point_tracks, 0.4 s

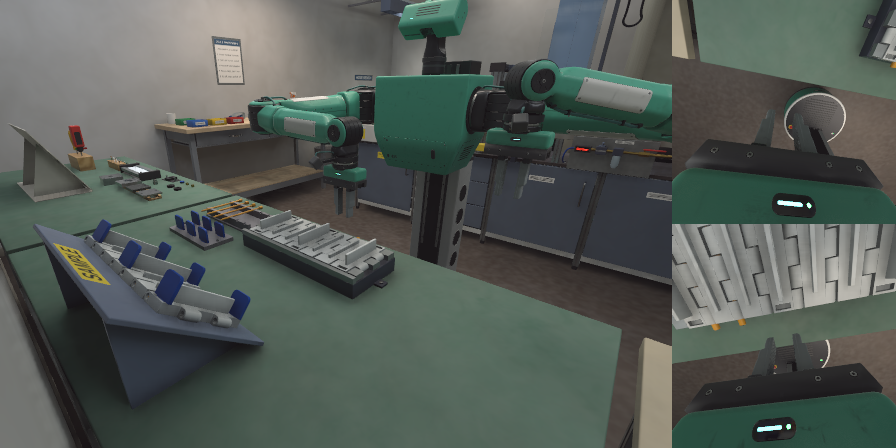R 22 -35 912, 0 93 37, -75 -24 62, 26. L 356 -69 696, 0 92 38, -76 -25 60, 26. Base. Camera 409, 0 -93 -38
0: (343.6, 166.2, 0.867)
1: (349.7, 212.0, 0.897)
2: (336.9, 208.3, 0.926)
10: (519.7, 129.9, 0.650)
11: (495.7, 187.6, 0.710)
12: (519.5, 191.9, 0.682)
base: (0.000, 0.000, 0.000)

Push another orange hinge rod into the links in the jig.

0: (309.9, 162.0, 0.939)
1: (316.7, 204.5, 0.970)
2: (305.7, 201.2, 0.998)
10: (519.3, 129.9, 0.650)
11: (495.4, 187.6, 0.710)
12: (519.3, 191.9, 0.682)
